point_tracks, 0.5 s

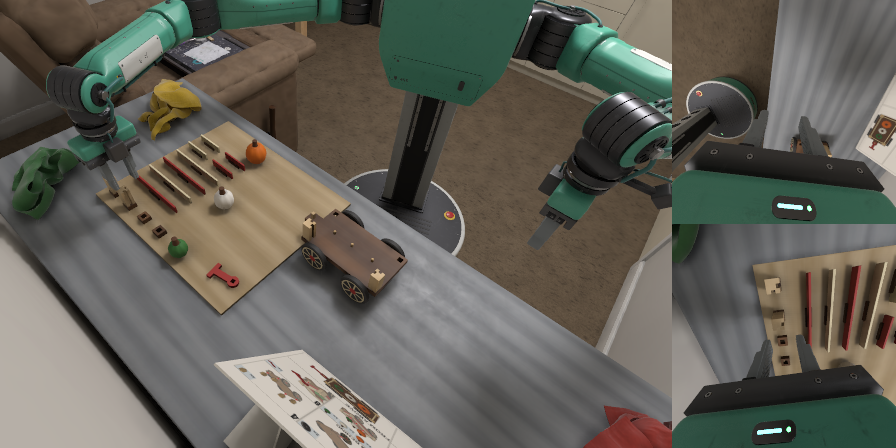R -452 -98 838, -5 63 77, 60 -60 53, 35. L 344 13 654, -8 63 77, -66 55 -51, 46. Camera 724, 6 -63 -78
0: (99.3, 131.0, 0.745)
1: (110.5, 184.0, 0.823)
2: (133.7, 170.1, 0.853)
10: (583.9, 179.1, 0.561)
11: (534.6, 242.0, 0.637)
12: (550.0, 219.9, 0.671)

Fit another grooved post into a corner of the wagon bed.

0: (92.9, 134.3, 0.761)
1: (104.0, 185.7, 0.840)
2: (127.9, 172.7, 0.868)
10: (584.0, 179.2, 0.561)
11: (534.6, 241.9, 0.637)
12: (550.0, 219.9, 0.671)
